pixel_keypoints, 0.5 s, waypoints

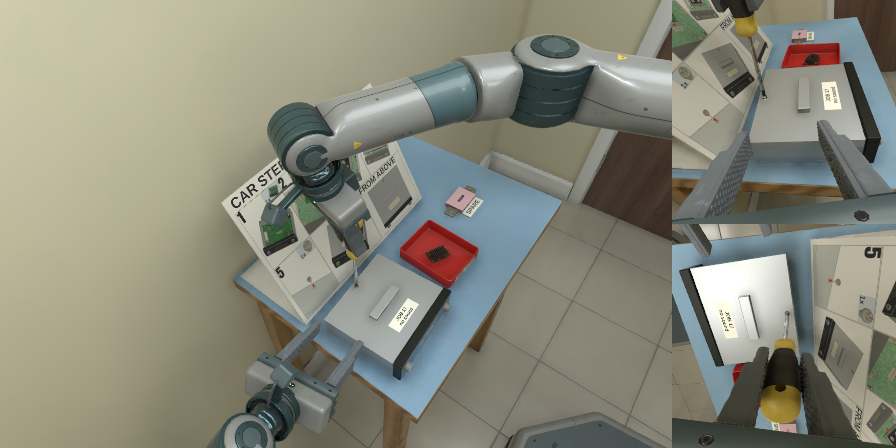R 25 28 771, 26 51 82, -60 -58 55, 33. L -1 196 771, 45 -32 83, 88 33 -35, 70. Base. Camera 815, -7 -64 -77

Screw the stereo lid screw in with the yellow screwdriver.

R496438539511527520518515494 L462735500 B500500500
